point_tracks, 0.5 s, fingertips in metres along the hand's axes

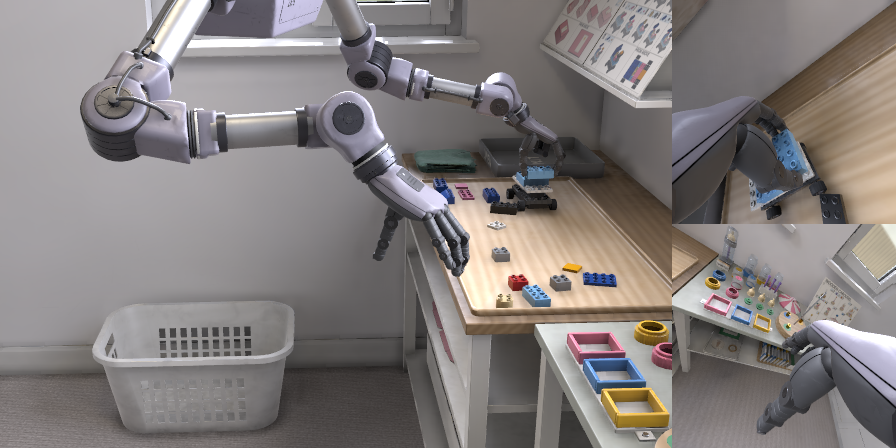R 118 47 1279, 1 94 34, 95 9 -29, 96, tips 15 -12 123, 26 105 124, 5 106 125, -16 106 122, -40 102 103. L 496 -130 2186, 1 94 34, -100 5 -8, 57, tips 14 -10 125, 24 -82 125, 5 -82 125, -12 -42 56, -28 -39 52. Base. Camera 732, -1 -94 -34
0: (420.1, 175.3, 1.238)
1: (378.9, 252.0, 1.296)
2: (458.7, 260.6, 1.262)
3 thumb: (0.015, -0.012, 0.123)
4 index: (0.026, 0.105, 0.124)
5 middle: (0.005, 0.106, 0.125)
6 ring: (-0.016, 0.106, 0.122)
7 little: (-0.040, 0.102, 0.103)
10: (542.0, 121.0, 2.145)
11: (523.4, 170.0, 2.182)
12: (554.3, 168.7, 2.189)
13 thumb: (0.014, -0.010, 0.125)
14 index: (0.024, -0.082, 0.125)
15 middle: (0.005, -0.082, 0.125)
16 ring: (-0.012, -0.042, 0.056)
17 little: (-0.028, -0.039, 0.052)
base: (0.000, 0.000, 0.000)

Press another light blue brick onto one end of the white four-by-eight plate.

0: (420.1, 175.3, 1.238)
1: (378.9, 251.9, 1.296)
2: (458.7, 260.5, 1.262)
10: (541.7, 122.5, 2.151)
11: (526.2, 171.4, 2.187)
12: (550.9, 170.2, 2.194)
13 thumb: (0.020, -0.054, 0.112)
14 index: (0.022, -0.058, 0.120)
15 middle: (0.005, -0.060, 0.119)
16 ring: (-0.012, -0.043, 0.056)
17 little: (-0.027, -0.040, 0.051)
